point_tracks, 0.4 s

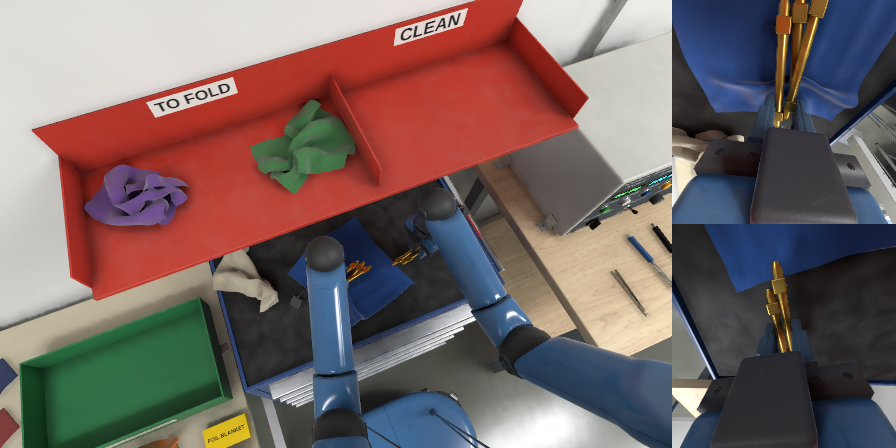R 209 63 1018, 2 45 90, -57 -73 38, 22. L -17 159 978, 2 44 90, 61 71 -36, 27. Base. Camera 991, -2 -44 -90
0: (426.4, 227.2, 0.910)
1: (423.2, 254.2, 1.010)
2: (412.4, 241.7, 1.026)
10: (325.9, 272.1, 0.870)
11: (333.9, 295.8, 0.970)
12: (322.4, 281.1, 0.987)
base: (0.000, 0.000, 0.000)

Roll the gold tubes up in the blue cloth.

0: (436.8, 223.9, 0.915)
1: (429.5, 248.0, 1.019)
2: (424.7, 241.8, 1.027)
10: (302.7, 287.2, 0.850)
11: (310.0, 305.5, 0.954)
12: (305.1, 299.0, 0.962)
